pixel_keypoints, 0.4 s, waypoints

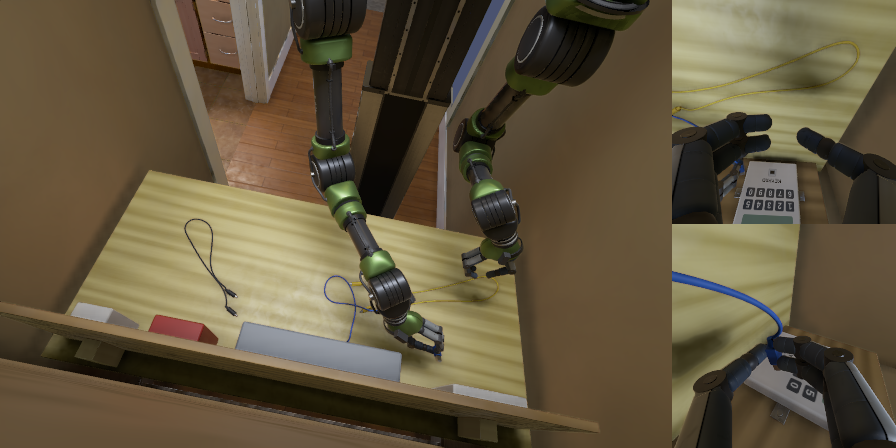R 253 304 842, 78 57 24, 56 -48 -68, 7, tips 0 -26 148, 12 -2 139, -12 -1 139. L 382 136 900, -13 68 72, 98 20 0, 24, tips 0 21 130, 12 -20 131, -12 -20 131. Base. Camera 955, 10 -49 -87

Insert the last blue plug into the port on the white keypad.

R588672528624709504629710506t500508498i500491496m500490494 L664532500652578500633573500t500500500i500500500m500500500
